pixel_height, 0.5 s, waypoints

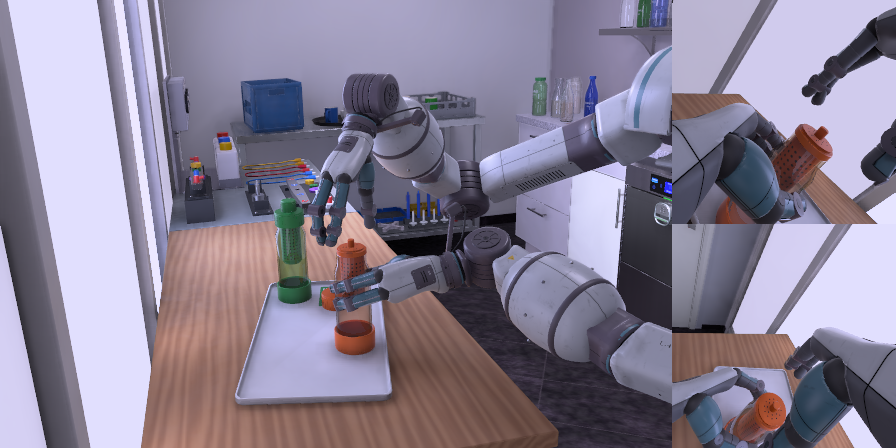R 7 338 1091, -2 100 -4, -56 -5 -83, 109, tips 24 -7 153, 28 125 155, 5 119 155. L 6 451 1093, -78 34 52, 56 3 83, 54, tips 27 -20 153, 31 -93 154, 5 -95 155. Camera 576, -1 29 96, 100 5 0

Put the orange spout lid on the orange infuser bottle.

R347228233500499500509t497497500i502498500m500506500 L350285124500500500485t501464492i499524495m500512497
